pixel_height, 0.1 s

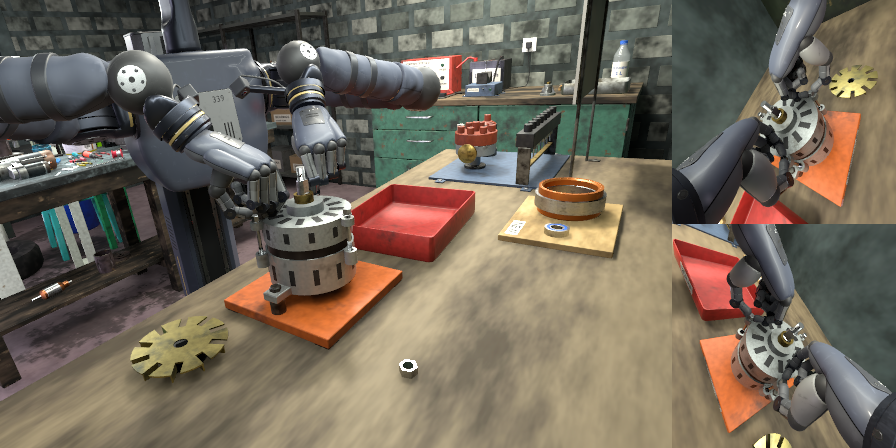R -129 204 541, 0 100 0, 100 0 -1, 0, tips 18 36 106, 18 57 108, 6 43 68, -10 40 60, -21 39 55. L -55 203 645, 0 100 0, -23 0 97, 0, tips 17 -37 106, 19 -57 109, 6 -43 67, -10 -40 60, -21 -39 54. Camera 345, -3 37 93, 100 9 0

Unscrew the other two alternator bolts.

R256222141500495500500t501512494i503488492m500500497r500501497l500500499 L314193142500495500500t502488493i503514491m500500497r500500499l500499499
